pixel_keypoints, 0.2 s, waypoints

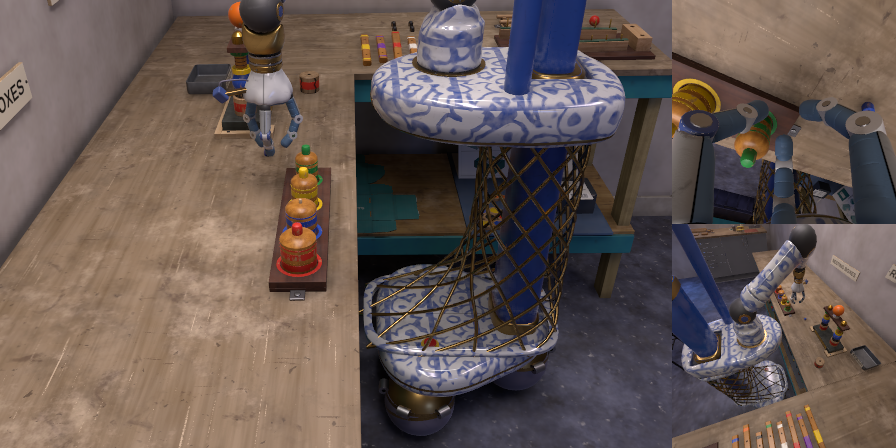R -122 -155 1298, 2 84 54, 9 -54 83, 33, tips 0 -25 146, 21 12 146, -22 12 146. Base. Camera 1517, -2 -83 -55

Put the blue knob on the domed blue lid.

R428288538430383535436364537t500501500i500500500m501499500
